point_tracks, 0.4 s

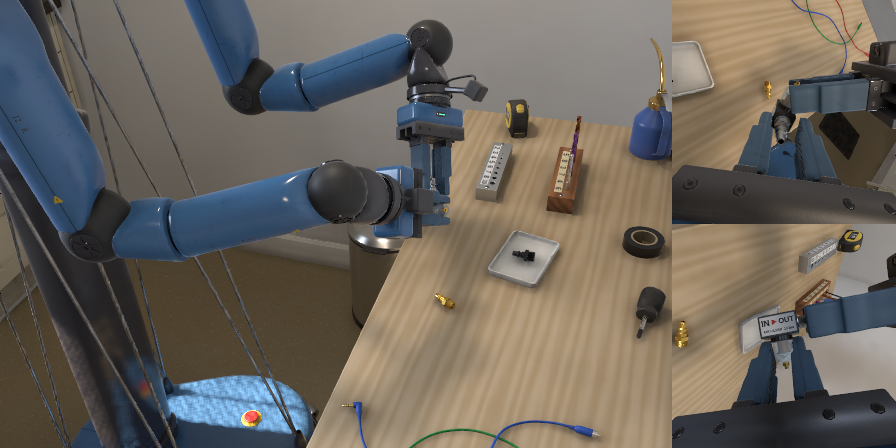R 149 -20 1072, 66 9 74, 2 -99 10, 20. L 145 -55 1108, 1 99 -10, -85 -5 -53, 27. Camera 769, -6 -81 -59
0: (387.0, 200.2, 0.983)
1: (436.7, 222.9, 1.070)
2: (437.0, 195.8, 1.074)
10: (428.9, 109.0, 1.120)
11: (418.6, 185.5, 1.095)
12: (442.6, 187.7, 1.120)

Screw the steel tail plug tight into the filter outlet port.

0: (386.9, 200.2, 0.983)
1: (436.7, 216.3, 1.071)
2: (436.8, 202.4, 1.073)
10: (429.4, 108.7, 1.120)
11: (421.5, 184.7, 1.091)
12: (440.3, 187.9, 1.124)
